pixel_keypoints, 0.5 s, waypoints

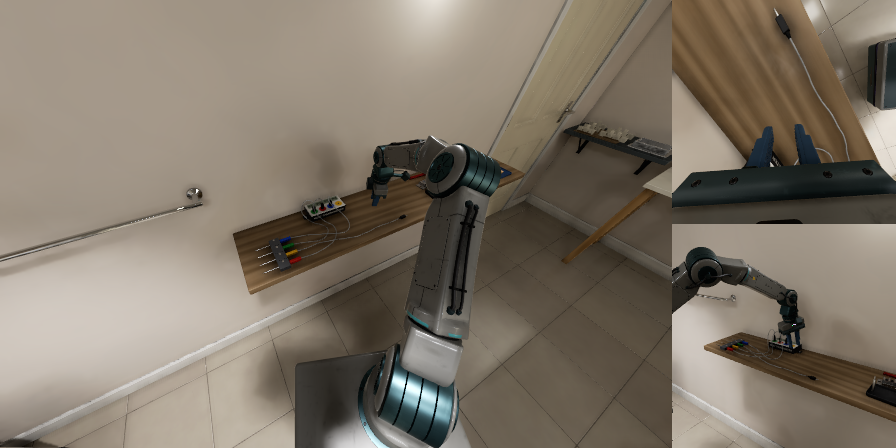R 157 -99 918, -4 55 83, 1 83 -55, 28. Base. Camera 685, 0 -71 -70

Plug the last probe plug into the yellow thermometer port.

R548450529553467520560479518 B500500500
